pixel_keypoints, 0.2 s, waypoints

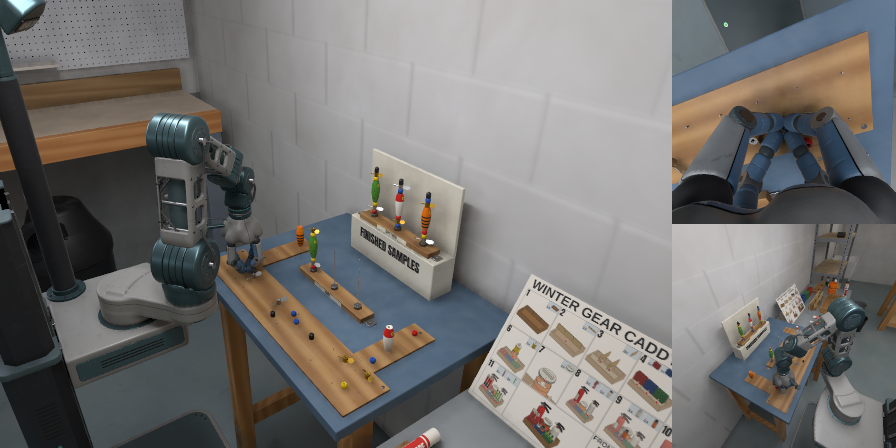R -253 116 1385, -1 88 48, 49 -41 77, 8, tips 0 -13 157, 12 0 157, 0 14 157, -15 0 157. Base. Camera 784, 1 -88 -47

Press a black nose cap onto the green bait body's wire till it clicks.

R405501497407561499411556494t500505497i494500497m500492496r507500497 B500500500
